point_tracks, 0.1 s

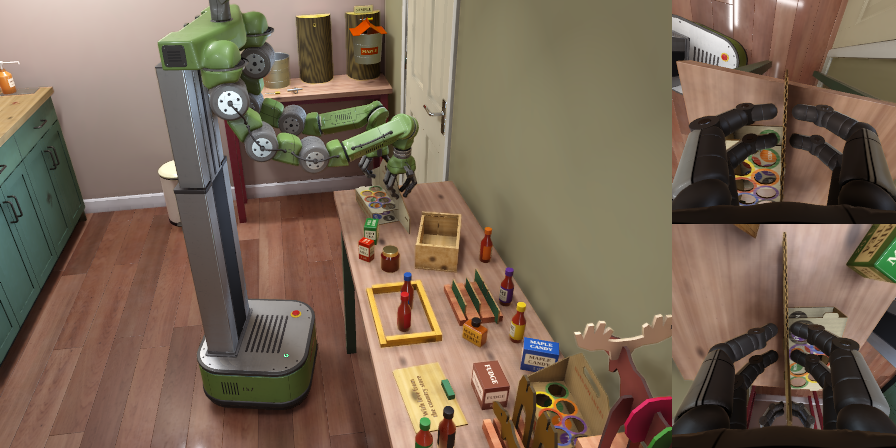R 221 -112 1980, 1 79 61, -96 18 -22, 14, tips 18 -14 146, 18 15 147, -18 15 146, -18 -15 146. L 154 -186 2204, 4 85 52, 96 -18 22, 14, tips 18 15 131, 18 -15 131, -18 -14 131, -18 14 131. Base. Camera 1879, -4 -85 -52
0: (400.5, 161.3, 1.907)
1: (402.9, 190.1, 1.983)
2: (393.9, 191.7, 1.976)
3: (0.018, -0.014, 0.146)
4: (0.018, 0.015, 0.147)
5: (-0.018, 0.015, 0.146)
6: (-0.018, -0.015, 0.146)
10: (374.7, 146.3, 2.142)
11: (378.9, 174.2, 2.208)
12: (370.7, 175.6, 2.200)
13: (0.018, 0.015, 0.131)
14: (0.018, -0.015, 0.131)
15: (-0.018, -0.014, 0.131)
16: (-0.018, 0.014, 0.131)
base: (0.000, 0.000, 0.000)

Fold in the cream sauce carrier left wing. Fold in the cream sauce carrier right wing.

0: (403.4, 171.0, 1.898)
1: (406.6, 201.0, 1.967)
2: (397.7, 202.6, 1.960)
5: (-0.018, 0.015, 0.147)
10: (374.9, 147.1, 2.144)
11: (379.1, 174.9, 2.210)
12: (370.8, 176.3, 2.203)
15: (-0.018, -0.015, 0.131)
16: (-0.018, 0.015, 0.131)
